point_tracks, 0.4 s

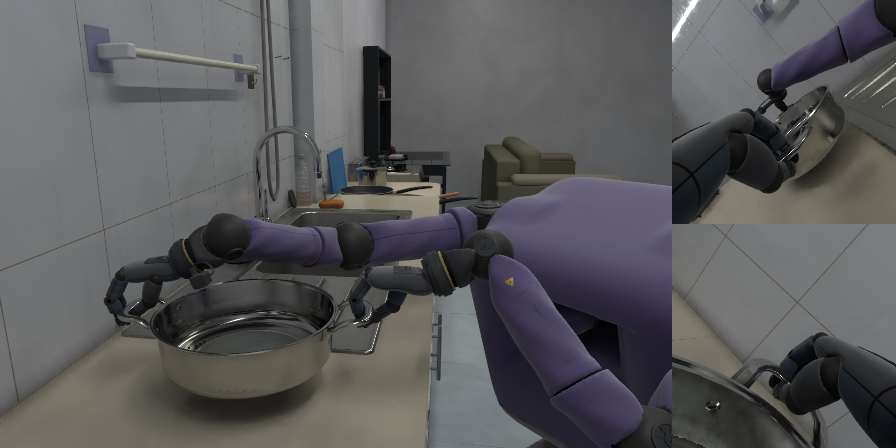R -328 144 824, -40 90 19, -92 -38 -13, 0, tips 17 37 103, 26 42 105, 7 42 105. L 42 140 788, -48 84 25, 88 48 4, 0, tips 17 -35 104, 26 -42 105, 7 -42 105. Camera 437, -2 -97 -23
0: (150.4, 247.0, 0.801)
1: (131.3, 317.5, 0.826)
2: (118.9, 313.0, 0.823)
3: (0.017, 0.037, 0.103)
4: (0.026, 0.042, 0.105)
5: (0.007, 0.042, 0.105)
10: (404.1, 250.0, 0.758)
11: (369.1, 319.9, 0.788)
12: (357.4, 313.6, 0.787)
13: (0.017, -0.035, 0.104)
14: (0.026, -0.042, 0.105)
15: (0.007, -0.042, 0.105)

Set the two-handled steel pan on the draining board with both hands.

0: (151.5, 240.1, 0.804)
1: (132.4, 310.7, 0.828)
2: (120.1, 306.1, 0.825)
3: (0.020, 0.058, 0.092)
4: (0.026, 0.024, 0.094)
5: (0.007, 0.033, 0.101)
10: (403.5, 243.3, 0.760)
11: (368.9, 313.5, 0.790)
12: (357.2, 307.2, 0.789)
13: (0.020, -0.058, 0.092)
14: (0.026, -0.026, 0.095)
15: (0.007, -0.034, 0.100)
